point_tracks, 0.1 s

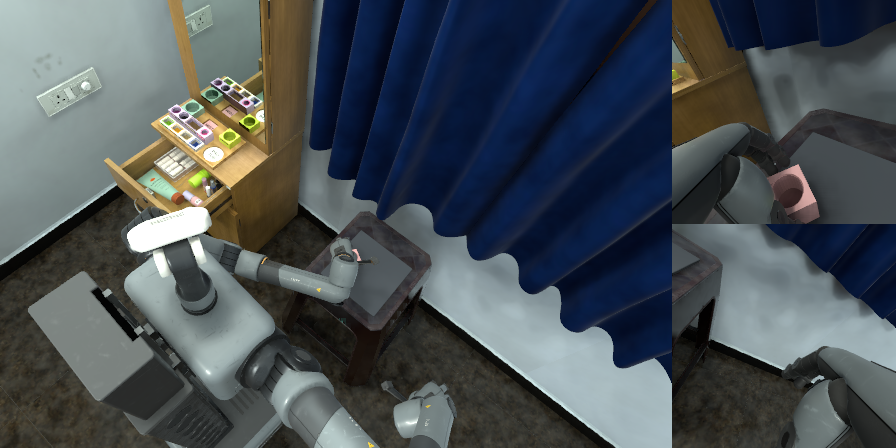R 227 478 1188, -12 50 86, 84 -41 35, 96, tips 17 -13 122, 29 106 123, 6 107 125, -18 107 121. L 49 107 1419, 25 37 89, 35 83 -44, 61, tips 17 -8 124, 27 -86 125, 6 -86 125, -13 -40 67. Base. Camera 1365, 11 -50 -86
0: (431.8, 390.8, 1.085)
1: (401.5, 410.2, 1.167)
2: (434.4, 386.7, 1.208)
3: (0.017, -0.013, 0.122)
4: (0.029, 0.106, 0.123)
5: (0.006, 0.107, 0.125)
6: (-0.018, 0.107, 0.121)
10: (341.4, 243.8, 1.312)
11: (354.7, 266.9, 1.401)
12: (345.6, 245.3, 1.437)
13: (0.017, -0.008, 0.124)
14: (0.027, -0.086, 0.125)
15: (0.006, -0.086, 0.125)
16: (-0.013, -0.040, 0.067)
base: (0.000, 0.000, 0.000)

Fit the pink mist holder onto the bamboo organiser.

0: (431.7, 390.7, 1.085)
1: (401.5, 410.2, 1.167)
2: (434.4, 386.6, 1.208)
10: (341.4, 243.7, 1.311)
11: (354.2, 265.6, 1.403)
12: (346.2, 246.4, 1.435)
13: (0.017, -0.012, 0.124)
14: (0.027, -0.081, 0.125)
15: (0.006, -0.081, 0.125)
